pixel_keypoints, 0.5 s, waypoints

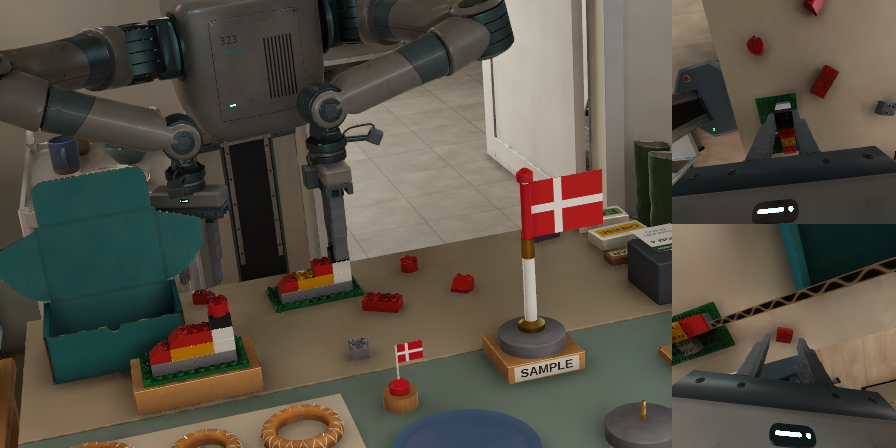R -240 93 1995, 10 93 36, -97 1 24, 50. L 4 43 1957, 10 93 36, 25 32 -91, 30. Base. Camera 832, -10 -93 -36

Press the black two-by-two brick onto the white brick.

R356484500384577500347577500 L495441500505543503499531498 B500501500
